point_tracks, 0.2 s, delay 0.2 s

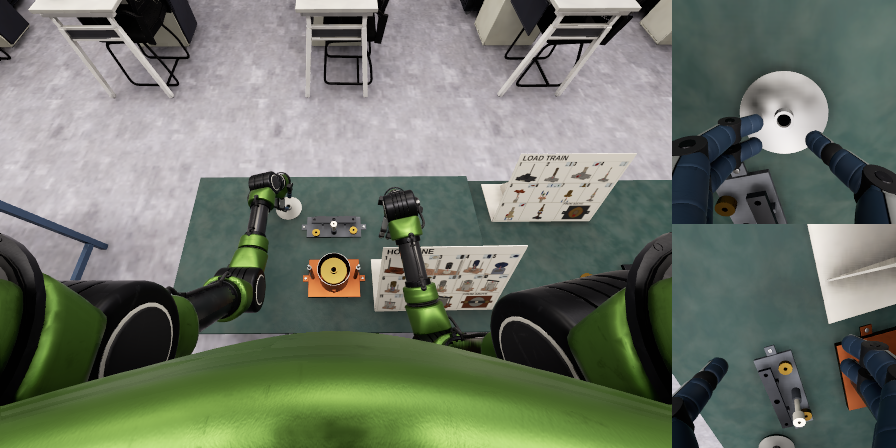R 173 -15 868, 0 41 91, -20 89 -40, 102, tips 0 -60 145, 12 59 147, -12 59 147. L -199 -91 1030, 1 41 91, 31 -87 39, 38, tips 0 28 145, 12 -27 147, -12 -27 147. Base. Head 0 66. Camera 968, 0 -41 -91
0: (393.3, 201.5, 0.759)
1: (388.0, 203.1, 0.893)
2: (383.7, 235.1, 0.844)
3: (0.000, -0.060, 0.145)
4: (0.012, 0.059, 0.147)
5: (-0.012, 0.059, 0.147)
10: (279.5, 183.8, 0.920)
11: (288.3, 194.4, 1.041)
12: (282.7, 206.4, 1.018)
13: (0.000, 0.028, 0.145)
14: (0.012, -0.027, 0.147)
15: (-0.012, -0.027, 0.147)
base: (0.000, 0.000, 0.000)
head: (-0.002, 1.149)

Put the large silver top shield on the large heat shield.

0: (393.4, 201.6, 0.759)
1: (388.1, 203.1, 0.893)
2: (383.7, 235.2, 0.844)
10: (280.4, 185.9, 0.931)
11: (289.1, 195.9, 1.052)
12: (283.5, 207.9, 1.029)
14: (0.012, -0.026, 0.147)
15: (-0.012, -0.026, 0.146)
